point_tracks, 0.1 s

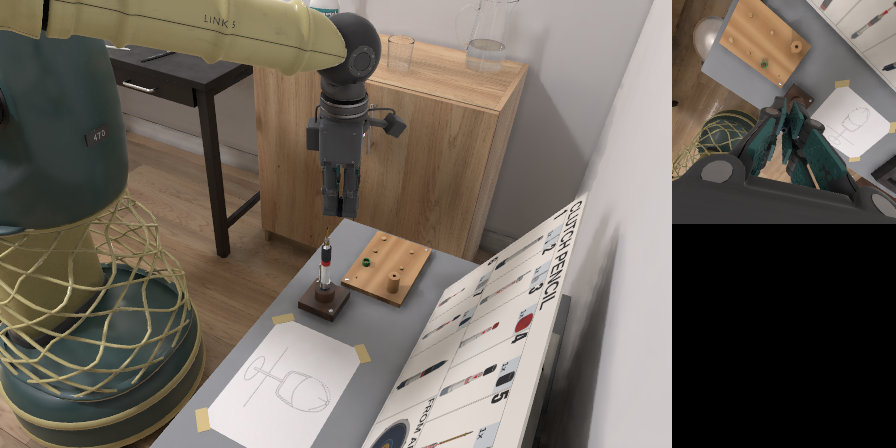R 7 -32 788, -2 79 62, -13 61 -78, 8. Base. Camera 642, 4 -79 -62
0: (342.3, 129.9, 0.714)
1: (341.1, 196.2, 0.799)
2: (338.7, 207.0, 0.777)
base: (0.000, 0.000, 0.000)

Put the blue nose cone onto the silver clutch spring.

0: (318.6, 123.3, 0.695)
1: (318.7, 193.5, 0.777)
2: (316.6, 201.3, 0.761)
